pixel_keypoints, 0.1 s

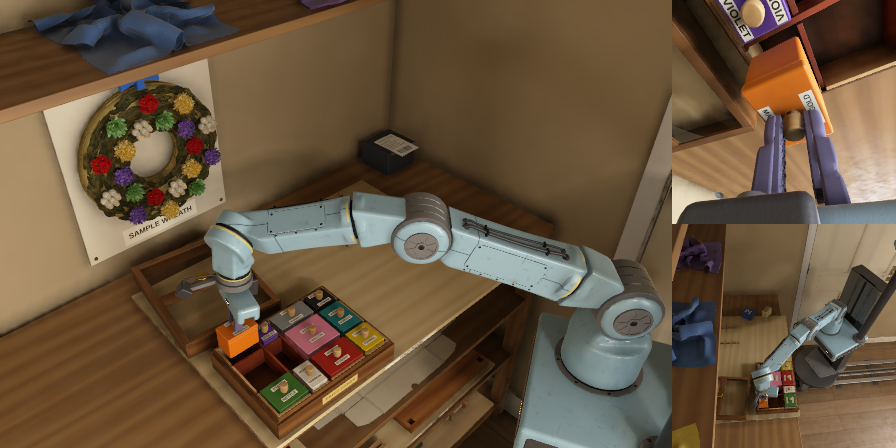R -197 182 1203, -8 83 56, 48 52 -71, 14. Camera 1015, 0 -80 -60

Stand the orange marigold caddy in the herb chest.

R398568502396635498400645506
